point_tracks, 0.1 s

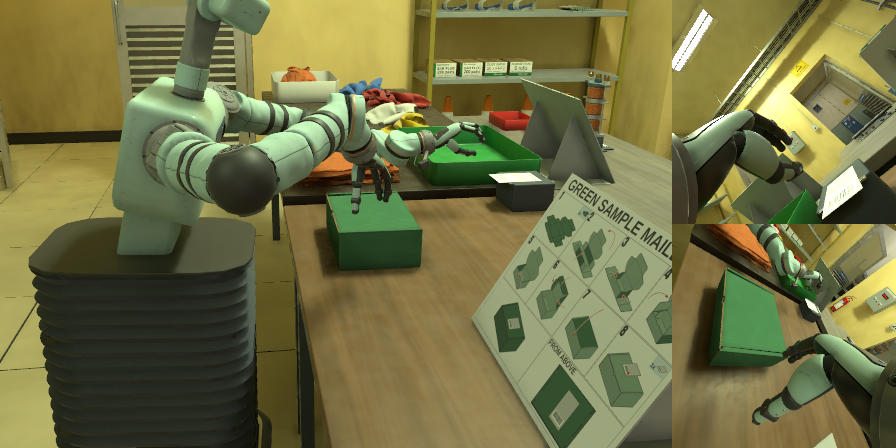R 62 -42 1228, 0 94 35, 59 -28 75, 77, tips 12 -6 104, 18 85 105, 4 84 105. L 356 -198 1663, 87 40 29, -47 85 25, 26, tips 13 -20 104, 18 -58 105, 3 -59 105. Base. Camera 564, 0 -94 -35
0: (369.1, 137.7, 1.186)
1: (353.2, 207.7, 1.191)
2: (382.1, 194.1, 1.265)
3: (0.012, -0.006, 0.104)
4: (0.018, 0.085, 0.105)
5: (0.004, 0.084, 0.105)
10: (436.4, 123.9, 1.629)
11: (470.9, 152.6, 1.669)
12: (480.3, 136.7, 1.658)
13: (0.013, -0.020, 0.104)
14: (0.018, -0.058, 0.105)
15: (0.003, -0.059, 0.105)
base: (0.000, 0.000, 0.000)

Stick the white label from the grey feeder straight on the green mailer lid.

0: (369.1, 137.7, 1.186)
1: (353.2, 207.6, 1.191)
2: (382.0, 194.2, 1.265)
3: (0.012, -0.006, 0.105)
10: (440.4, 137.2, 1.649)
11: (474.4, 165.4, 1.688)
12: (483.8, 149.8, 1.677)
15: (0.003, -0.059, 0.106)
